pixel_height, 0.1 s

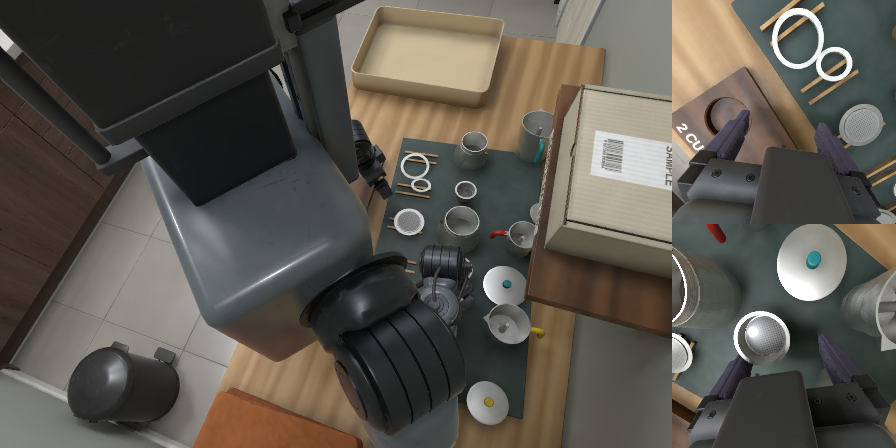R 143 912 287, 21 97 12, 50 0 -87, 94. L -15 910 575, 21 97 13, 49 1 -87, 94. Base. Camera 970, -12 89 44, 99 13 0

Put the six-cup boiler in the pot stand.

R453284058500501500500 L375178060 B503495503
